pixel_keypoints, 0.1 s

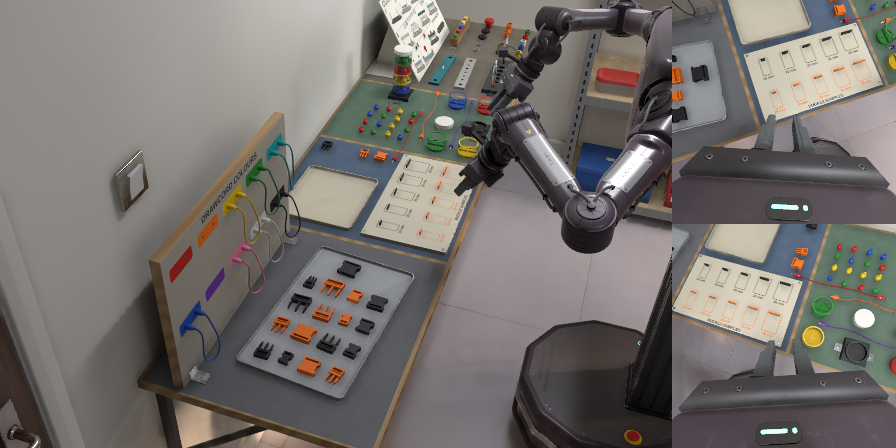R 428 -312 2135, -54 67 51, -4 -62 78, 24. L 304 -87 1864, -35 46 81, 69 -45 56, 24. Base. Camera 1276, 0 -78 -63

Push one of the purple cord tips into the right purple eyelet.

R684278500657334500653322500 L651405500631438500620450500 B493471500
